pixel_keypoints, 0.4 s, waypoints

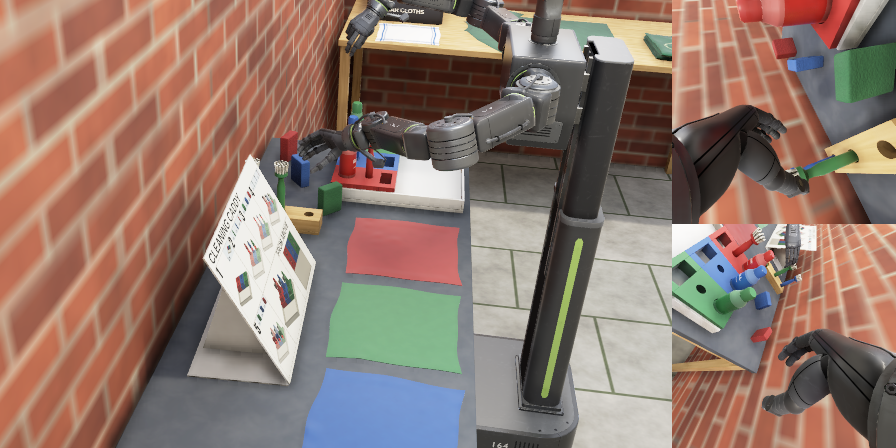R 56 -520 2352, -42 67 61, -46 42 -78, 50, tips 12 8 104, 20 70 106, 6 71 105, -8 34 55, -18 32 50. L -63 -149 1920, -80 60 6, 31 49 -82, 66, tips 12 0 104, 18 -79 106, 4 -79 106, -10 -79 102, -23 -80 90. Base. Camera 996, 4 -87 -50

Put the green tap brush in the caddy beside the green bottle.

R536187500524232501512243498t500499500i500500500m500501501r500500500l500500500 L504380500470437499460412502t500500500i500500500m500500500r500500500l500500501 B500500500
